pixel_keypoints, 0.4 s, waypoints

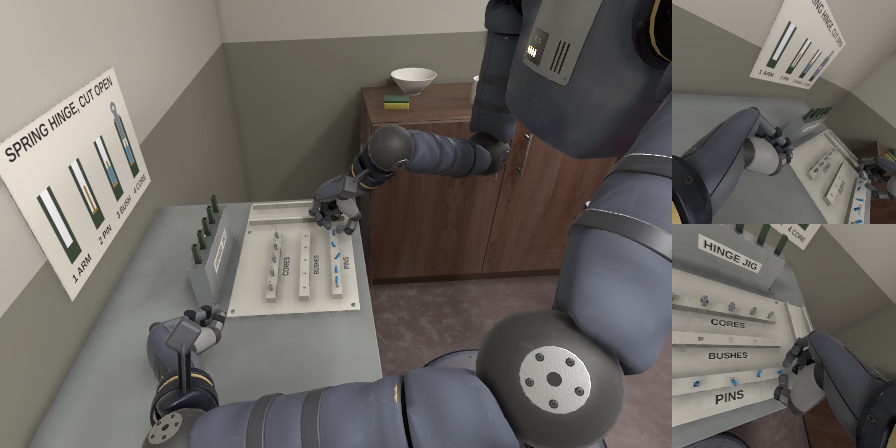R -2 15 810, 3 81 58, -84 -29 45, 3, tips 17 34 106, 18 61 108, 7 44 74, -10 40 66, -21 39 59. L -170 126 575, 32 -24 91, 94 17 -29, 0, tips 14 -39 123, 22 -48 125, 4 -49 125, -12 -51 122, -28 -53 110. Base. Camera 499, -3 -81 -58

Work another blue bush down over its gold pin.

R495430501501513503494509499i500500499m500500499r500500500l500500500 L316704502384636502372631502t501497500i500498500m500500499r500500500l500500500 B500500500
